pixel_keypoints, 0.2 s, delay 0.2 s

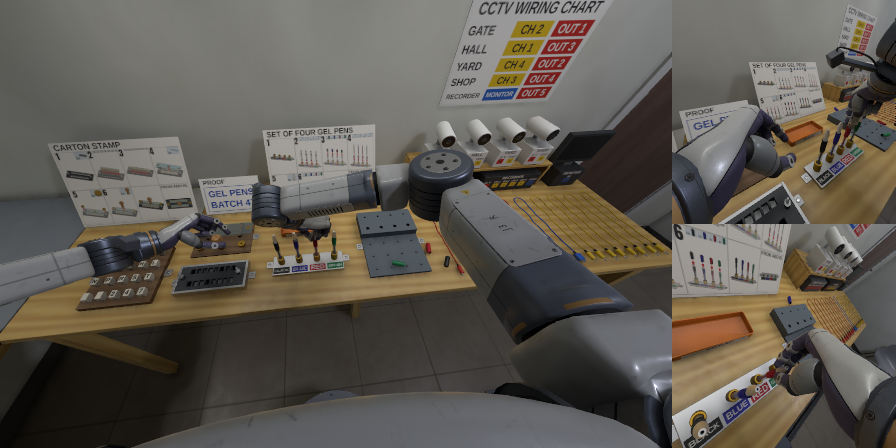R -65 35 656, 0 66 75, 77 -48 42, 3, tips 15 38 124, 24 56 125, 6 55 125, -10 43 56, -22 42 51. L -305 37 605, 72 36 59, -13 91 -40, 10, tips 15 -29 124, 15 -64 125, 7 -44 74, -10 -40 66, -21 -39 60. Base. Head -7 49. Camera 653, 0 -66 -75

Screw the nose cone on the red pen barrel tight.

R474472500473520496482511503t500494500i500506500m500507500r500500501l501500500 L336494500385529497390509503t500500500i500500500m500500499l500500500 B500500500
